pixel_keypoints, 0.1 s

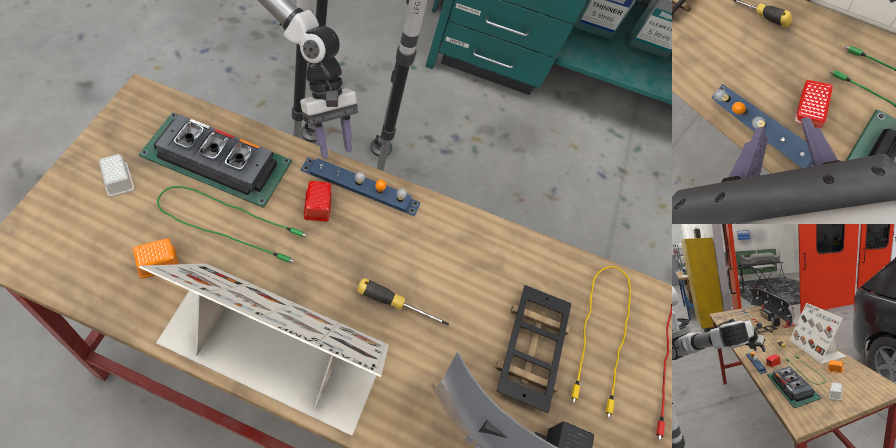R 0 -165 1252, 15 88 44, -92 29 -27, 46. Base. Camera 1106, 8 -51 -86

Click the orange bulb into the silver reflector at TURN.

R511319501535389504509405501
